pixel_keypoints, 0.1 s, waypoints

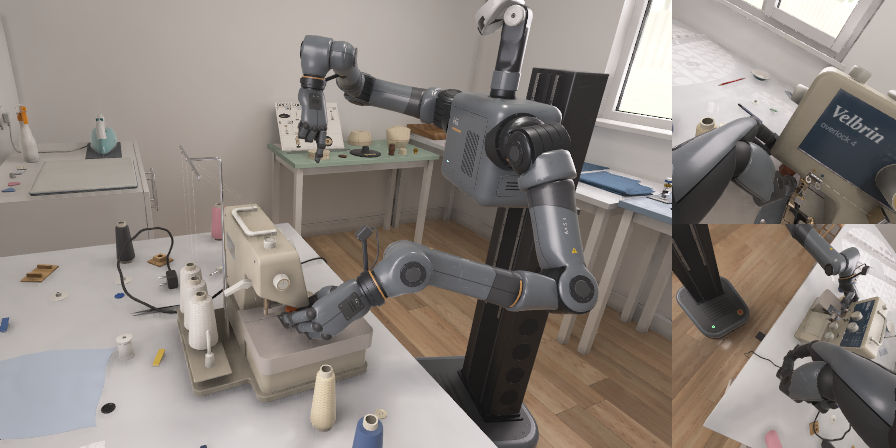R -73 -221 1145, -33 56 76, 22 83 -51, 0, tips 35 77 95, 30 110 121, 6 40 65, -13 38 60. L -76 162 774, -74 26 61, 45 -48 75, 6, tips 16 -30 123, 25 -60 125, 6 -45 64, -14 -43 57. Base. Camera 1312, 6 -92 -38

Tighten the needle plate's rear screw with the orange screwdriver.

R486323500470369502472381498t500500500i500500500m500500501r500500500 L499627481460631496453641504t505478493i498523490m500500500r500500500 B500500500
